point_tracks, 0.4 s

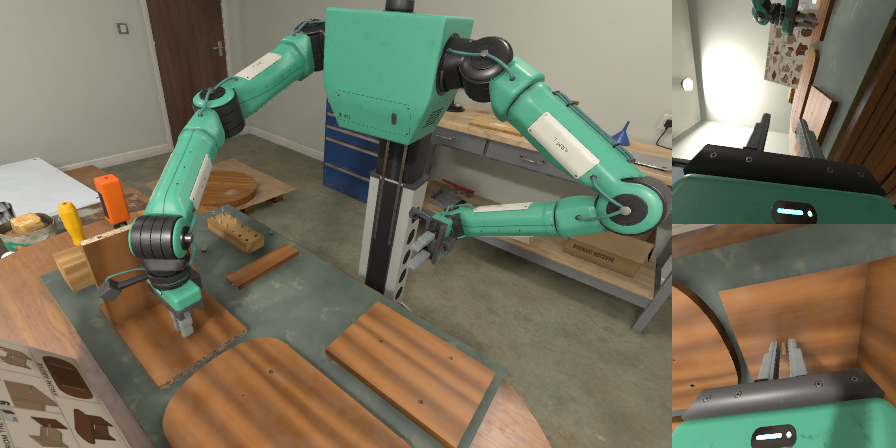R -295 198 675, -5 85 53, -76 -38 53, 14. L 180 72 796, -66 36 -66, -7 84 53, 40. Base. Camera 772, 6 -85 -53
0: (170.5, 278.0, 0.612)
1: (187.3, 330.3, 0.666)
2: (178.1, 320.8, 0.685)
10: (438.5, 234.3, 0.875)
11: (411.6, 264.7, 0.811)
12: (416.6, 243.7, 0.780)
base: (0.000, 0.000, 0.000)

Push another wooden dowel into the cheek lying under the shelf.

0: (169.1, 271.1, 0.604)
1: (186.3, 324.4, 0.658)
2: (177.0, 314.9, 0.676)
10: (438.6, 234.2, 0.875)
11: (411.8, 264.6, 0.812)
12: (416.8, 243.6, 0.780)
